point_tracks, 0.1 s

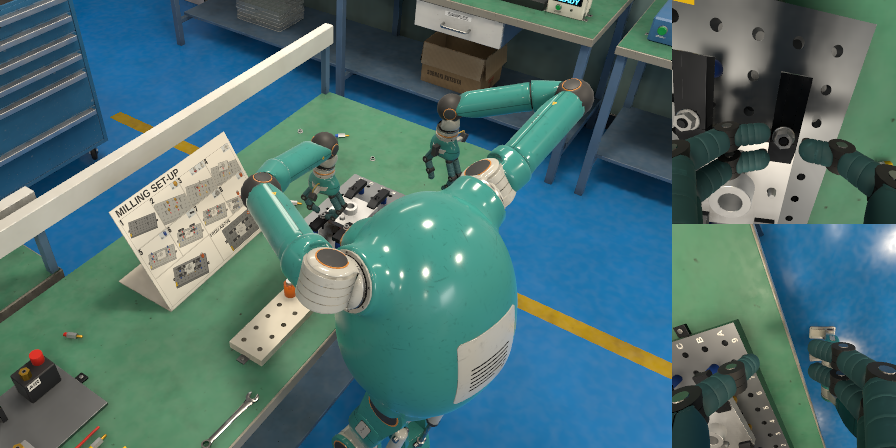R 292 -125 1892, -3 75 66, 65 52 -56, 42, tips 0 -30 146, 12 28 146, -12 29 147. L -36 -27 1894, -3 75 66, -89 -31 32, 21, tips 0 20 129, 12 -18 131, -12 -18 131. Base. Camera 1311, 1 -75 -66
0: (444.2, 143.3, 1.812)
1: (430.5, 173.3, 1.909)
2: (446.6, 183.8, 1.874)
3: (0.000, -0.030, 0.146)
4: (0.012, 0.028, 0.146)
5: (-0.012, 0.029, 0.147)
10: (322.9, 179.7, 1.815)
11: (315.9, 211.2, 1.901)
12: (328.9, 215.7, 1.887)
13: (0.000, 0.020, 0.129)
14: (0.012, -0.018, 0.131)
15: (-0.012, -0.018, 0.131)
base: (0.000, 0.000, 0.000)

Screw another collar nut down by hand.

0: (444.3, 143.3, 1.812)
1: (430.6, 173.3, 1.909)
2: (446.6, 183.8, 1.875)
4: (0.012, 0.029, 0.146)
10: (322.8, 180.1, 1.817)
11: (314.9, 213.8, 1.895)
12: (329.8, 214.2, 1.895)
13: (0.000, 0.020, 0.130)
14: (0.012, -0.019, 0.131)
